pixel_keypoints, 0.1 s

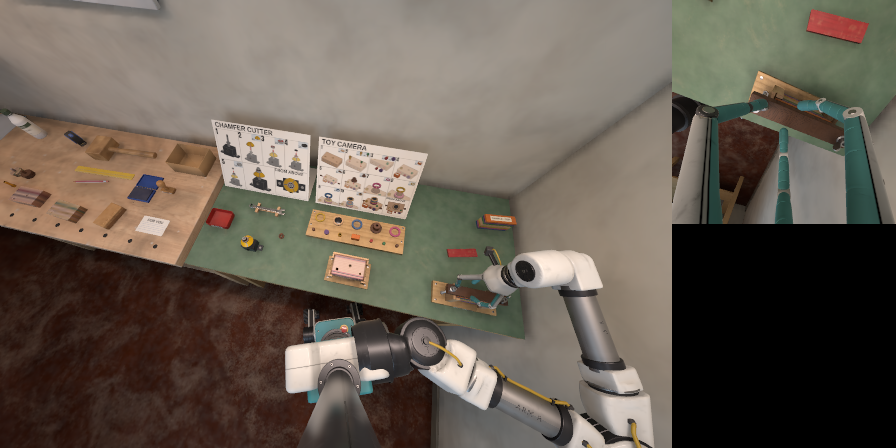R 455 220 766, 0 41 91, 95 29 -13, 51, tips 0 -35 200, 26 15 199, -26 15 200. Base. Head -8 66. Camera 1782, -1 -41 -91

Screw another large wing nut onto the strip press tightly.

R654596487624600487642606491t500506499i500500500m500500500 B500500500
